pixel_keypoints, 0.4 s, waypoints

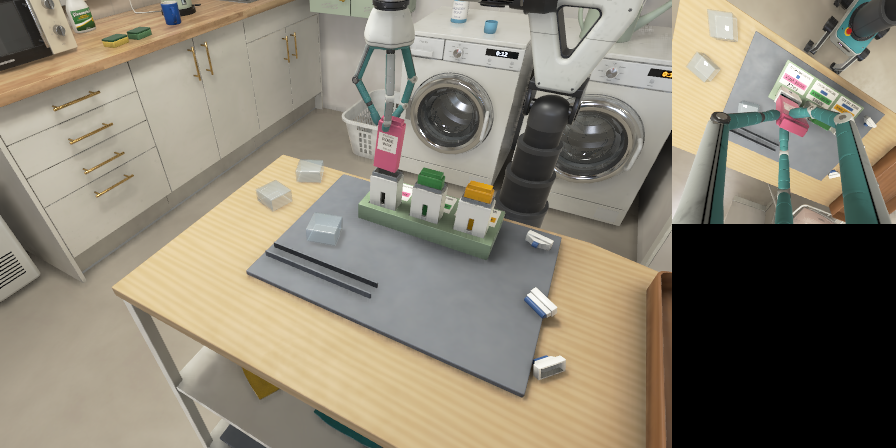R 94 -197 797, 3 77 64, 86 30 -40, 18, tips 0 -13 197, 14 8 198, -15 9 198. Base. Camera 601, -3 -77 -64

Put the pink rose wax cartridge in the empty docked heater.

R544257515540349505550351511t500508498i471492488m529492489 B500500500
